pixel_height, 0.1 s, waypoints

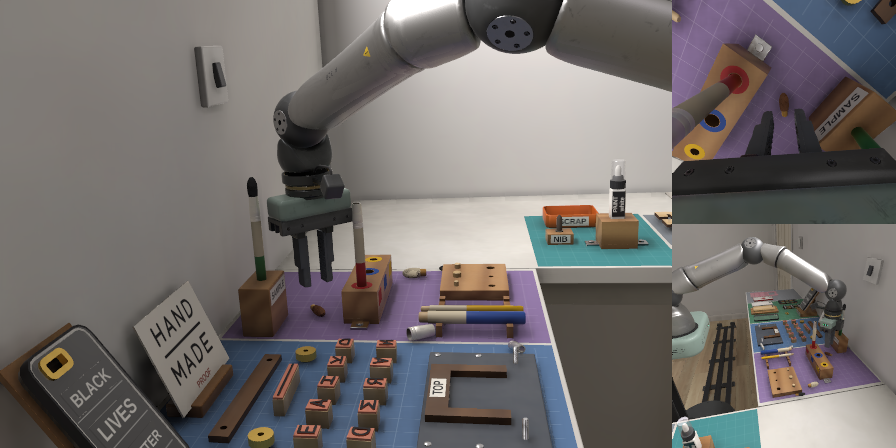R -52 312 933, 0 100 1, -87 1 -49, 24. Base. Camera 374, -2 25 97, 100 7 0

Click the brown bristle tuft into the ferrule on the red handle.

R315277058499501500500 B500500500
